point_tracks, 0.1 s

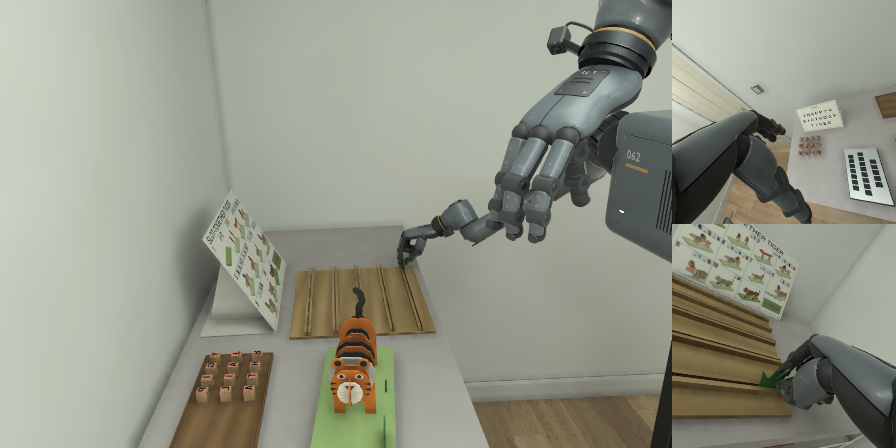R 214 112 1598, -26 91 33, -88 -36 31, 0, tips 19 47 120, 25 61 126, 6 36 72, -13 35 64. L 207 -17 518, 5 94 34, 83 -23 51, 96, tips 17 13 122, 29 -106 123, 6 -107 125, -18 -107 121. Base. Camera 701, -4 -94 -34
0: (417.4, 223.9, 1.558)
1: (408.4, 260.8, 1.595)
2: (402.3, 258.3, 1.601)
3: (0.019, 0.047, 0.120)
4: (0.025, 0.061, 0.126)
5: (0.006, 0.036, 0.072)
6: (-0.013, 0.035, 0.064)
10: (556.3, 80.3, 0.477)
11: (579.0, 194.0, 0.547)
12: (505.4, 218.7, 0.488)
13: (0.017, 0.013, 0.122)
14: (0.029, -0.106, 0.123)
15: (0.006, -0.107, 0.125)
16: (-0.018, -0.107, 0.121)
base: (0.000, 0.000, 0.000)

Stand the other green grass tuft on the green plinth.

0: (417.4, 220.5, 1.554)
1: (408.3, 257.7, 1.590)
2: (402.3, 255.1, 1.597)
3: (0.020, 0.052, 0.118)
4: (0.024, 0.054, 0.124)
6: (-0.012, 0.035, 0.064)
10: (556.4, 80.3, 0.477)
11: (579.0, 194.1, 0.547)
12: (505.4, 218.7, 0.488)
